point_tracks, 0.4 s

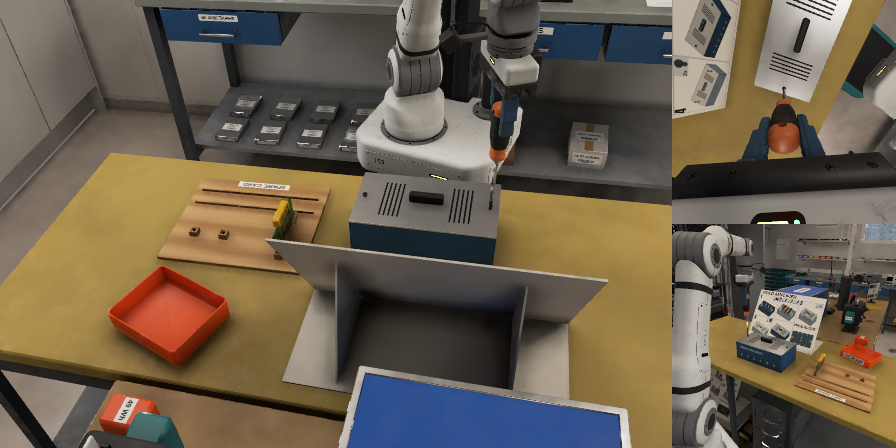R 256 -158 987, 8 75 66, -15 -65 75, 31. Camera 1712, -7 -74 -67
0: (508.6, 48.5, 0.907)
1: (506.6, 129.5, 0.968)
2: (495.2, 112.1, 1.006)

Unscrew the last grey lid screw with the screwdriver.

0: (506.6, 50.2, 0.910)
1: (505.4, 122.8, 0.987)
2: (492.2, 120.6, 0.994)
